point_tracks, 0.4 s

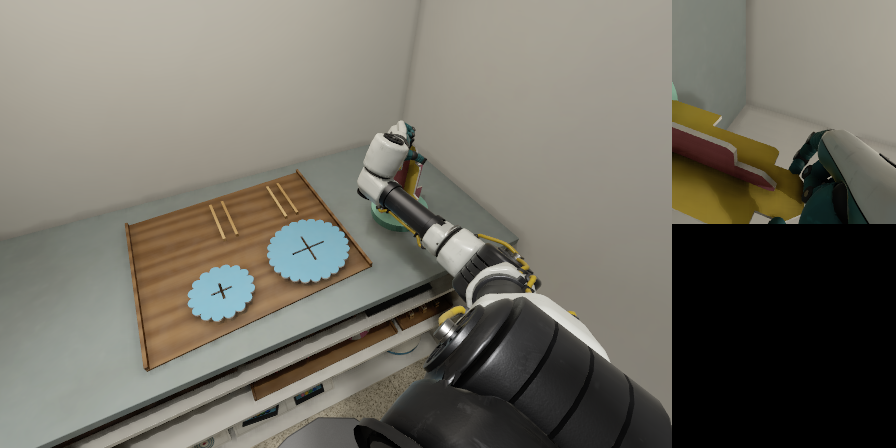R 207 -189 832, 80 5 59, -42 -67 62, 26, tips 17 19 107, 16 76 107, 7 45 63, -10 43 56, -22 42 51. Base. Head -45 45. Camera 678, 0 -70 -71
0: (381.6, 141.0, 0.761)
1: (419.9, 155.0, 0.818)
2: (409.8, 145.6, 0.846)
3: (0.017, 0.019, 0.107)
4: (0.016, 0.076, 0.107)
5: (0.007, 0.045, 0.063)
6: (-0.010, 0.043, 0.056)
7: (-0.022, 0.042, 0.051)
base: (0.000, 0.000, 0.000)
head: (-0.784, 0.785)

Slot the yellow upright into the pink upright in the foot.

0: (381.2, 143.5, 0.766)
1: (417.6, 155.6, 0.828)
2: (410.8, 149.3, 0.847)
3: (0.018, 0.036, 0.102)
4: (0.019, 0.058, 0.101)
6: (-0.010, 0.043, 0.057)
7: (-0.022, 0.042, 0.052)
base: (0.000, 0.000, -0.001)
head: (-0.782, 0.786)
